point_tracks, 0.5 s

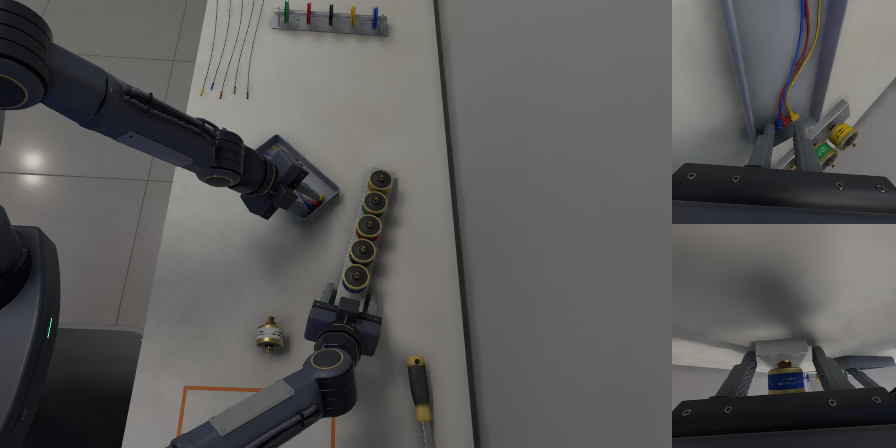R 26 125 914, 15 -39 91, -97 -25 5, 66. L -53 -42 978, 55 25 80, 66 -72 -22, 22. Camera 883, 7 -46 -88
0: (340.2, 336.2, 0.805)
1: (374.2, 301.8, 0.912)
2: (325.8, 289.2, 0.917)
10: (263.8, 179.2, 0.882)
11: (313.9, 191.6, 0.973)
12: (299.0, 208.3, 0.983)

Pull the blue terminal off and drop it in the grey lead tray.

0: (337.8, 334.8, 0.753)
1: (374.2, 298.5, 0.859)
2: (322.8, 285.1, 0.864)
10: (256.7, 163.5, 0.837)
11: (309.5, 178.5, 0.929)
12: (293.9, 196.1, 0.938)
